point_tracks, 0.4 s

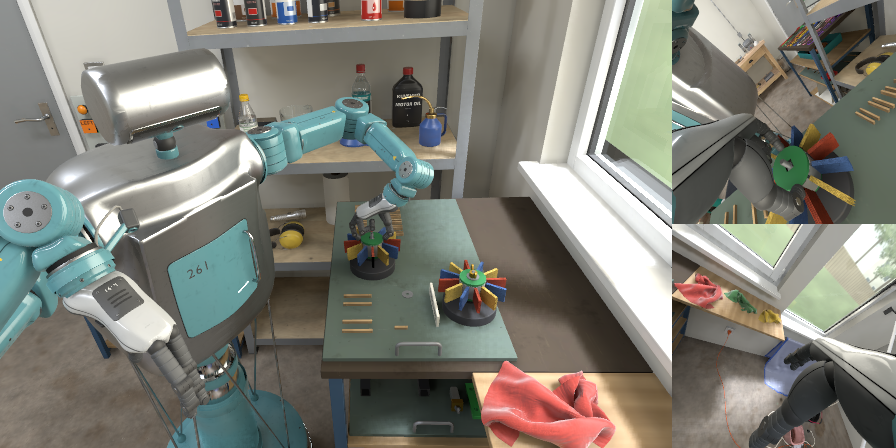R -201 177 506, 6 85 52, 81 26 -52, 96, tips 15 -12 123, 21 106 124, 4 106 125. L 94 35 1145, 6 83 56, 100 -2 -8, 38, tips 14 -11 118, 15 -82 119, 7 -45 63. Base. Camera 1541, -6 -85 -52
0: (132.3, 296.1, 0.444)
1: (134.8, 353.6, 0.537)
2: (195.1, 398.1, 0.476)
3: (0.015, -0.012, 0.123)
4: (0.021, 0.106, 0.124)
5: (0.004, 0.106, 0.125)
10: (369.7, 197.2, 1.078)
11: (381.5, 236.1, 1.143)
12: (359.7, 236.5, 1.148)
13: (0.014, -0.011, 0.118)
14: (0.015, -0.082, 0.119)
15: (0.007, -0.045, 0.063)
base: (0.000, 0.000, 0.000)

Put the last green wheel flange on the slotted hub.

0: (132.2, 296.0, 0.444)
1: (134.7, 353.5, 0.537)
2: (195.0, 398.0, 0.476)
10: (373.3, 194.4, 1.062)
11: (384.6, 233.8, 1.128)
12: (363.1, 234.9, 1.129)
13: (0.015, -0.008, 0.117)
14: (0.016, -0.074, 0.108)
15: (0.007, -0.043, 0.074)
